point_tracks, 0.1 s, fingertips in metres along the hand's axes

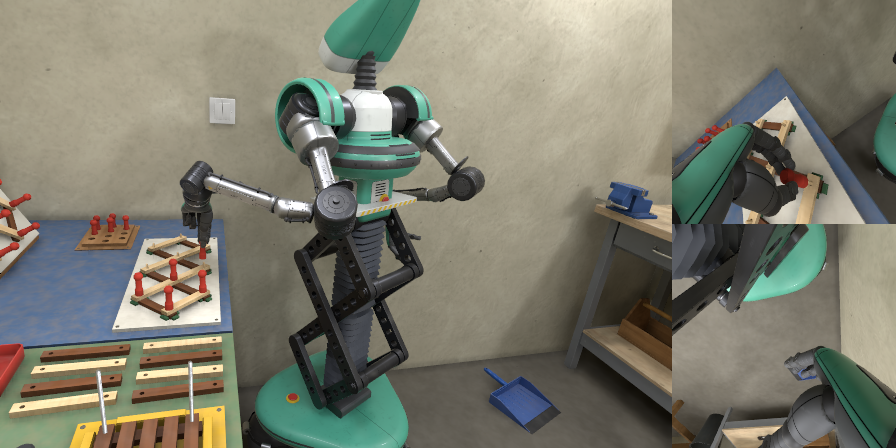R 270 95 1517, 77 51 -39, -27 80 54, 96, tips 15 -12 123, 21 106 124, 4 106 125, -13 107 122, -28 104 102. L -353 44 1136, -11 94 31, 27 33 -91, 12, tips 15 -31 124, 24 -58 125, 6 -60 125, -10 -43 56, -22 -41 51. Base. Camera 557, 9 -94 -34
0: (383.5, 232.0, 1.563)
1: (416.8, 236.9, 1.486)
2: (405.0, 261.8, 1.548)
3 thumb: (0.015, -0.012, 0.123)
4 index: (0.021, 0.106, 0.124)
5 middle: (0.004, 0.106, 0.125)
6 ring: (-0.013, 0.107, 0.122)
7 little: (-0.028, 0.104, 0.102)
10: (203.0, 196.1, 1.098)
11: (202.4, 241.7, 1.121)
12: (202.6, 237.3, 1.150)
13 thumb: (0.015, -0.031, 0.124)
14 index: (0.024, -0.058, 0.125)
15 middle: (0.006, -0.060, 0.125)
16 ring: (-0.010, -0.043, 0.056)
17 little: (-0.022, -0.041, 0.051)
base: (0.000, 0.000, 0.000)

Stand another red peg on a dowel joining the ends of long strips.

0: (383.5, 232.0, 1.563)
1: (416.7, 236.8, 1.486)
2: (405.0, 261.8, 1.548)
10: (202.5, 196.6, 1.098)
11: (202.5, 241.3, 1.127)
12: (202.6, 238.6, 1.145)
13 thumb: (0.015, -0.041, 0.121)
14 index: (0.023, -0.054, 0.124)
15 middle: (0.006, -0.053, 0.122)
16 ring: (-0.010, -0.042, 0.056)
17 little: (-0.021, -0.041, 0.051)
